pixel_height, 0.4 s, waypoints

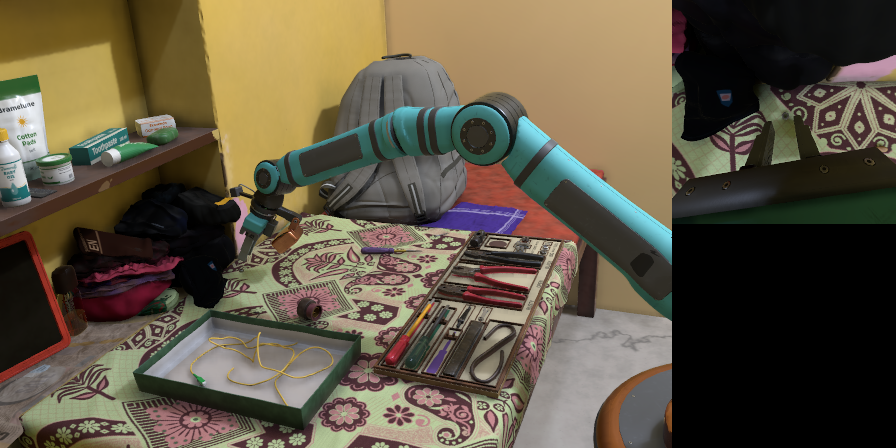R -282 672 1579, -46 88 11, 23 0 97, 28. Base. Camera 725, -3 36 93, 100 8 0

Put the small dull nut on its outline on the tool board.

R239265016501505499494 B500500500
